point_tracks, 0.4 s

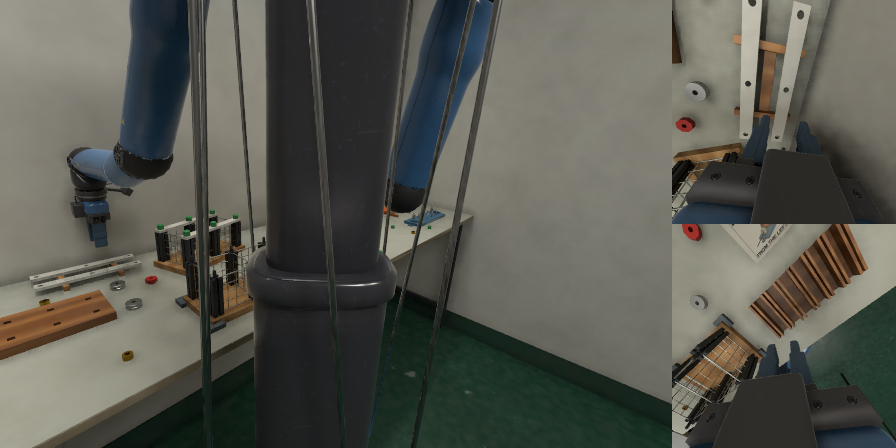R -56 -4 924, -7 95 30, 94 -4 33, 19. L -681 44 872, -14 92 35, -75 -33 57, 39. Base. Camera 439, 7 -95 -30
0: (318.6, 182.6, 0.888)
1: (310.3, 222.0, 0.918)
2: (322.7, 221.6, 0.931)
10: (91.6, 198.5, 0.830)
11: (94.4, 234.7, 0.889)
12: (100.7, 242.2, 0.855)
base: (0.000, 0.000, 0.000)

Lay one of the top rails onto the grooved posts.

0: (318.7, 182.7, 0.888)
1: (310.4, 222.1, 0.918)
2: (322.8, 221.6, 0.931)
10: (92.0, 203.4, 0.835)
11: (94.3, 238.9, 0.894)
12: (100.7, 246.7, 0.861)
